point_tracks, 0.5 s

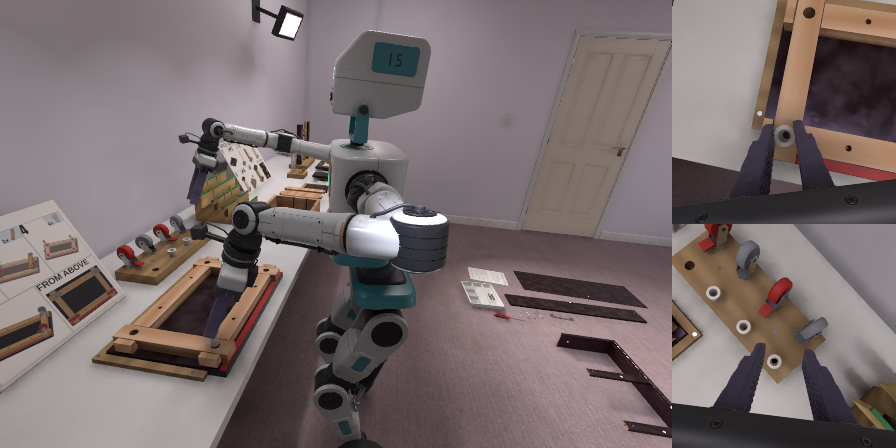R -511 -90 1162, -36 92 18, -53 -36 77, 45. L -258 213 680, -41 87 29, -18 -39 90, 24. Base. Camera 569, 6 -92 -39
0: (201.3, 165.8, 1.141)
1: (193.4, 200.5, 1.137)
2: (189.9, 195.0, 1.187)
10: (229.2, 278.2, 0.645)
11: (212.8, 318.2, 0.700)
12: (209.5, 332.4, 0.661)
base: (0.000, 0.000, 0.000)

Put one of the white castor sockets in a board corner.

0: (201.3, 165.7, 1.141)
1: (193.5, 200.5, 1.137)
2: (190.0, 195.0, 1.187)
10: (229.9, 283.9, 0.650)
11: (212.7, 326.9, 0.694)
12: (211.2, 333.6, 0.676)
